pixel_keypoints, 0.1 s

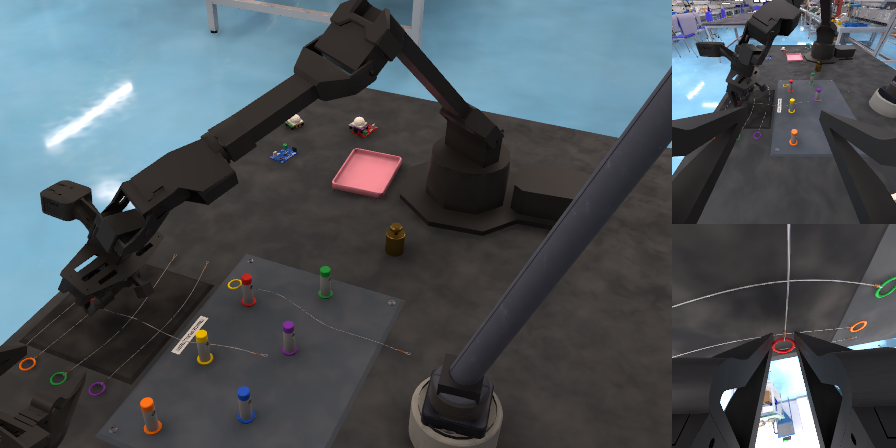R -316 104 925, -49 64 59, -40 44 -81, 18. L -262 133 640, 36 -25 90, 91 30 -28, 66. Camera 677, 0 -79 -61

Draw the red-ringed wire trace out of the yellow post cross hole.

R270520516248594511230613514 L117824500
